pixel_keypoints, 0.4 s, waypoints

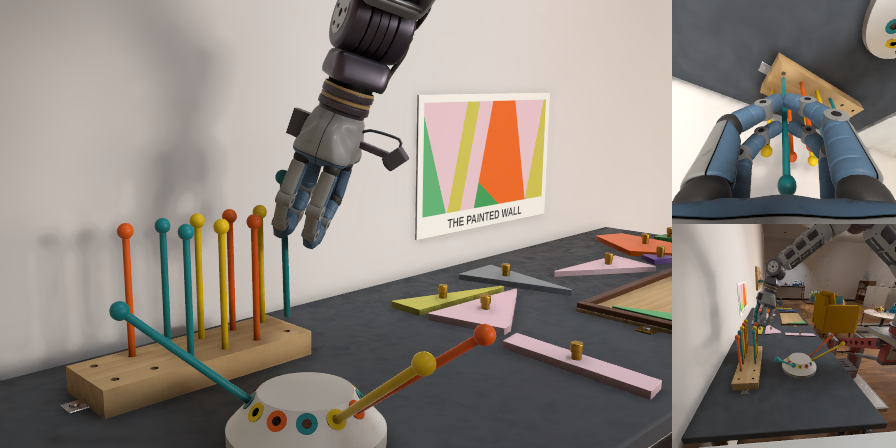R -43 7 889, -33 91 27, -27 18 -95, 0, tips 18 -7 146, 18 6 146, -18 11 147, -18 -9 147. Base. Camera 326, 0 -98 -18

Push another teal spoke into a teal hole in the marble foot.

R494358493465498492460503492t500502500i500498499m500495498r500504499 B500500500
